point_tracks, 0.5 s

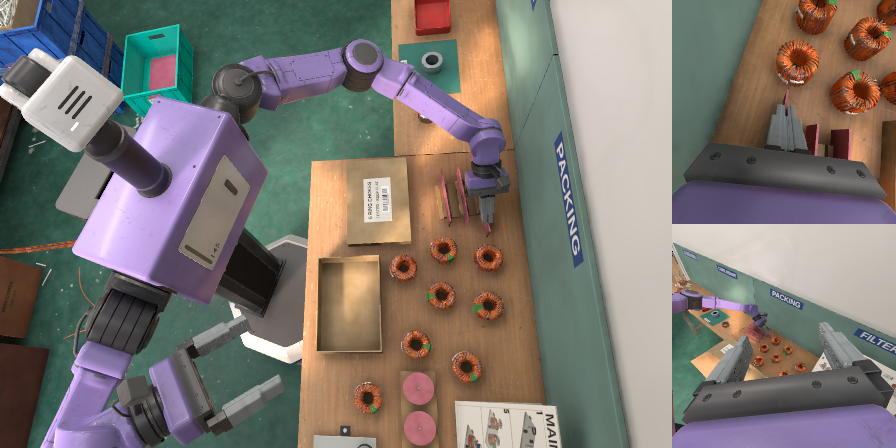R -104 170 587, 85 -42 32, 53 58 -62, 94. L 383 -18 1144, 17 86 48, -98 13 13, 2. Base. Camera 1165, -16 -34 -92
0: (165.6, 404.8, 0.548)
1: (237.6, 322.4, 0.622)
2: (274.2, 389.3, 0.551)
10: (485.3, 172.6, 1.087)
11: (481.4, 216.3, 1.146)
12: (490.3, 215.2, 1.143)
base: (0.000, 0.000, 0.000)

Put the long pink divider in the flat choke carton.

0: (165.6, 404.9, 0.548)
1: (237.6, 322.5, 0.622)
2: (274.2, 389.4, 0.551)
10: (486.9, 167.9, 1.064)
11: (483.2, 212.7, 1.123)
12: (491.5, 211.7, 1.120)
